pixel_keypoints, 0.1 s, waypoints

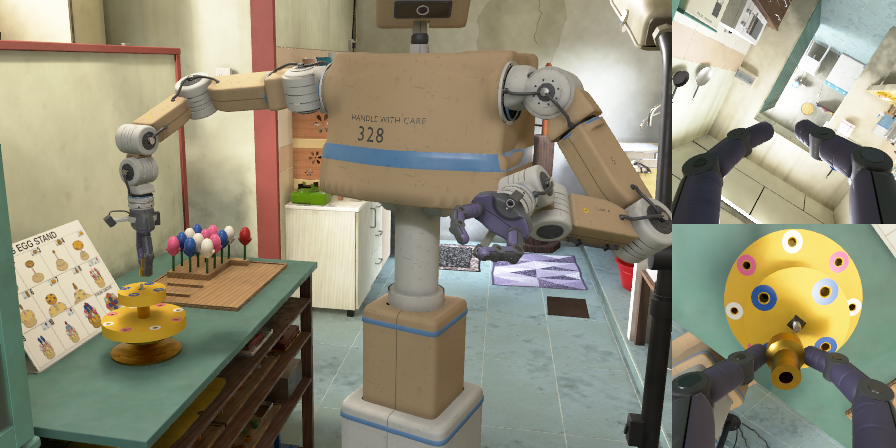R -455 105 1638, 0 97 22, -47 -20 86, 25, tips 0 -20 146, 0 21 146. L 178 26 876, -50 33 -80, 77 59 -24, 16, tips 0 16 146, 0 -16 147. Base. Camera 691, -1 -97 -23

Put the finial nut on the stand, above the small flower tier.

R306492502310566505308562498t500510497i500485495 L663482502645539502623514503t500500500i500500500 B500502502
